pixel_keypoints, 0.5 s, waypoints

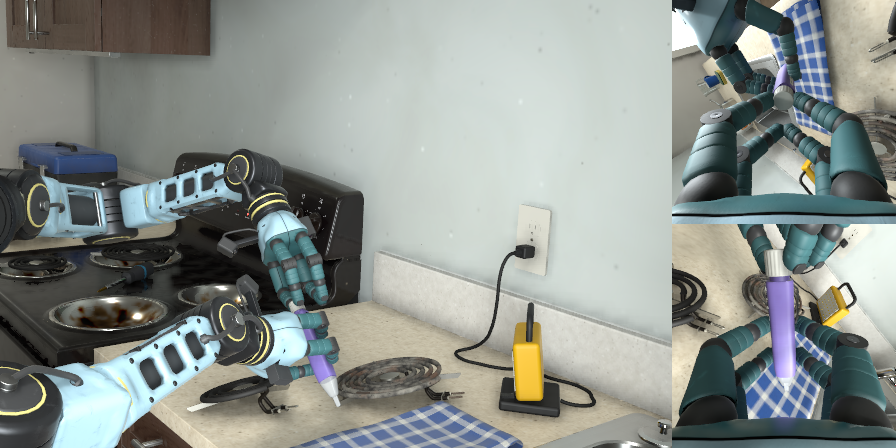R -28 168 1131, 51 21 83, 79 -51 -35, 16, tips 19 -17 130, 19 16 130, -19 17 131, -19 -16 130. L -38 102 1173, 39 80 -46, -13 54 83, 13, tips 19 14 131, 19 -15 131, -19 -6 130, -19 6 130. Camera 514, 4 -98 -19

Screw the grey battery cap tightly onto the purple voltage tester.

R426673500472692498485681502t500526487i500460473m499457468r500542467 L440501493473608488469602497t500486494i500523489m500520489r500480489
